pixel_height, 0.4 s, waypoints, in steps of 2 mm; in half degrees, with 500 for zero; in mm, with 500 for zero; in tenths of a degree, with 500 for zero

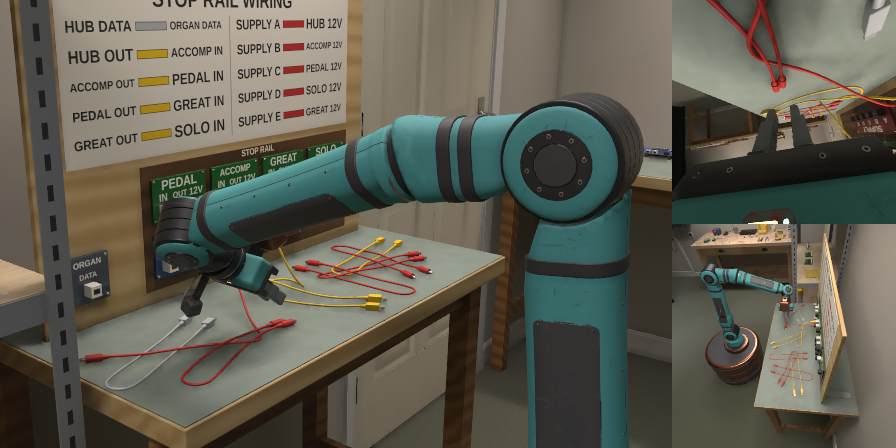R -99 450 1185, 48 64 60, -79 0 62, 19. Base. Camera 1374, 0 27 96, 100 -1 0

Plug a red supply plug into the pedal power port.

R281295459500513500500 B500500500
